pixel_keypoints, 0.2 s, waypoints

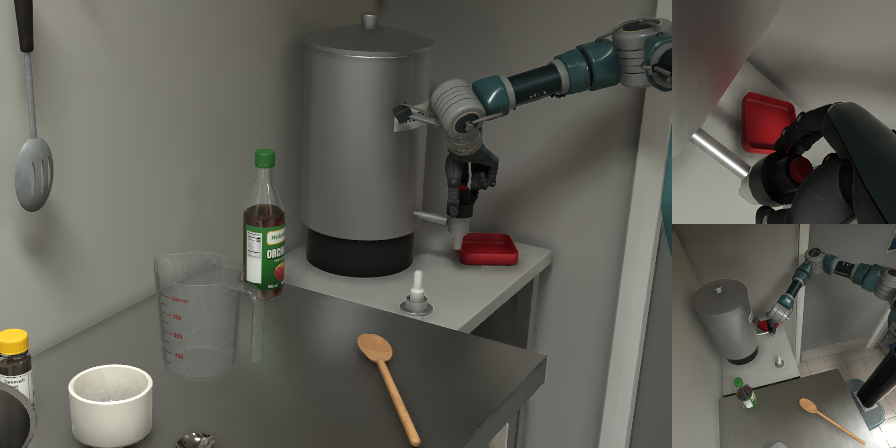R 216 -35 1942, -4 94 35, 42 -30 86, 51, tips 15 14 124, 24 80 126, 6 80 126, -10 40 63, -21 39 59. Base. Camera 776, 3 -94 -35

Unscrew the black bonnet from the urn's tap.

R629369500616478498631460501t501501500i499501500m500500500r500500501l500500501 B500500500
